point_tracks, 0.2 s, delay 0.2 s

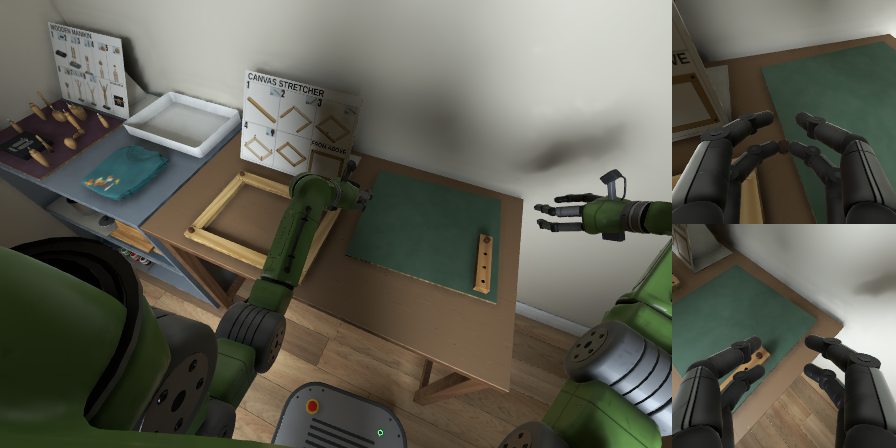R 519 -31 680, -27 -11 96, 92 -31 23, 46, tips 18 -31 147, 18 31 146, -18 31 146, -18 -31 146. L 68 -88 838, 50 -8 86, 75 53 -39, 22, tips 18 19 146, 18 -19 146, -18 -13 144, -18 13 144. Base. Head 18 54. Camera 727, 0 -59 -81
0: (611.3, 214.2, 0.565)
1: (540.7, 214.1, 0.672)
2: (561.1, 206.0, 0.687)
3: (0.018, -0.031, 0.147)
4: (0.018, 0.031, 0.146)
5: (-0.018, 0.031, 0.146)
6: (-0.018, -0.031, 0.146)
10: (338.2, 192.5, 0.734)
11: (363.6, 196.7, 0.829)
12: (352.5, 189.8, 0.846)
13: (0.018, 0.019, 0.146)
14: (0.018, -0.019, 0.146)
15: (-0.018, -0.013, 0.144)
16: (-0.018, 0.013, 0.144)
base: (0.000, 0.000, 0.000)
head: (0.310, 0.939)

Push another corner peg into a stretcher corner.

0: (611.1, 214.1, 0.565)
1: (540.6, 214.1, 0.672)
2: (561.0, 206.0, 0.687)
4: (0.018, 0.031, 0.147)
10: (317.5, 190.6, 0.762)
11: (343.2, 194.1, 0.860)
12: (332.3, 187.9, 0.876)
15: (-0.018, 0.002, 0.138)
16: (-0.018, -0.002, 0.138)
base: (0.000, 0.000, -0.001)
head: (0.308, 0.939)
